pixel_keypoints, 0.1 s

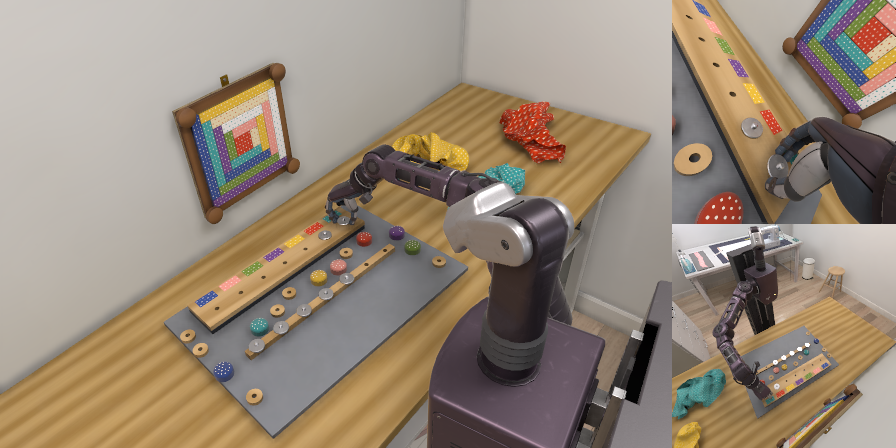R 17 -12 1334, 8 77 64, -92 -20 35, 29, tips 12 17 105, 20 58 106, 5 59 106, -8 34 50, -18 34 45. Base. Camera 881, -9 -77 -63

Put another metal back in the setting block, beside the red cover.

R502429498516493497495486499t500495500i500506500m500506500r500500500l500500500 B500500500
